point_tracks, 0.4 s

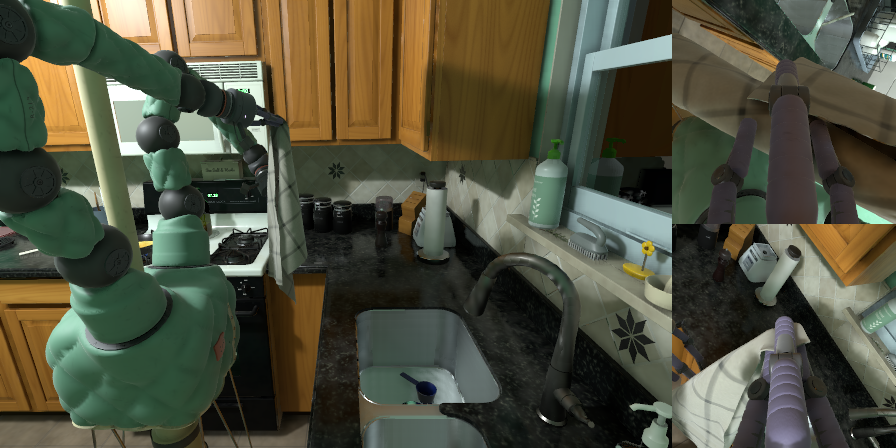R -157 -273 948, 67 3 74, 48 -78 -40, 4. L -158 -34 1120, 47 81 -35, 74 -57 -35, 52. Camera 842, -2 -95 -30
0: (236.0, 107.6, 0.858)
1: (273.9, 123.7, 0.952)
2: (277.6, 115.8, 0.943)
10: (269.0, 182.4, 1.161)
11: (292.5, 205.3, 1.107)
12: (276.5, 218.8, 1.132)

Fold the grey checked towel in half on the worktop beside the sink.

0: (236.0, 107.5, 0.858)
1: (274.1, 123.1, 0.951)
2: (277.2, 116.3, 0.943)
10: (273.4, 191.3, 1.148)
11: (297.4, 214.9, 1.094)
12: (281.2, 228.3, 1.119)
